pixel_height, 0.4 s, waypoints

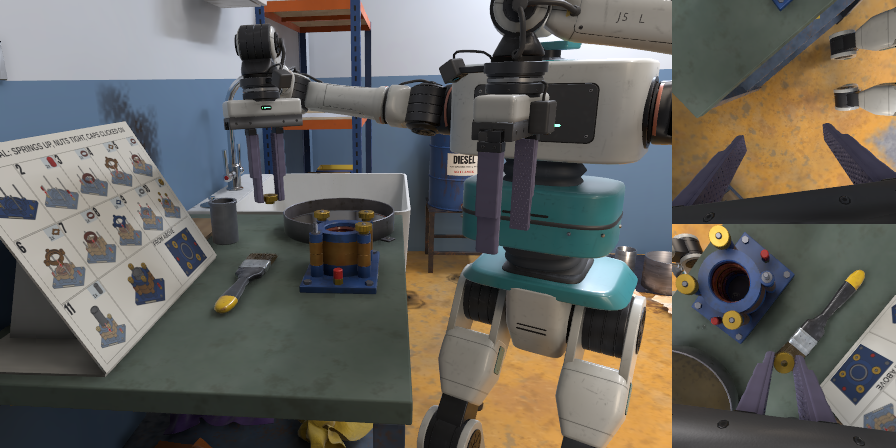R -124 197 908, 3 100 -7, -91 0 -41, 27. L 206 188 619, 0 100 0, 60 0 80, 106. Base. Camera 331, -1 27 96, 100 2 0

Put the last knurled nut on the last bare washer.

R305202134500500499473 L504230144500502500500 B500500500
